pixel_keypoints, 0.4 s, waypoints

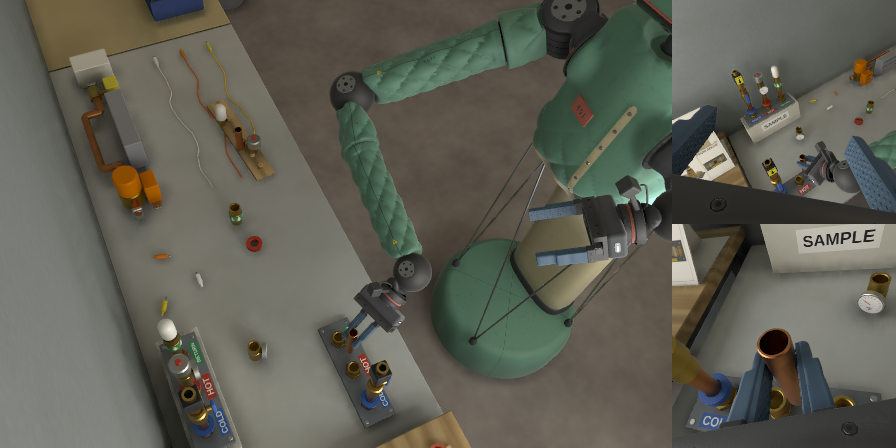R 36 264 1446, -66 74 11, -68 -65 34, 21. L 331 18 1021, -95 15 29, 15 -58 80, 110. Base. Camera 1523, 6 -51 -86

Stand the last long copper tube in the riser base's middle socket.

R554637506523700508517691503 L780499500697481500706552500 B500500500
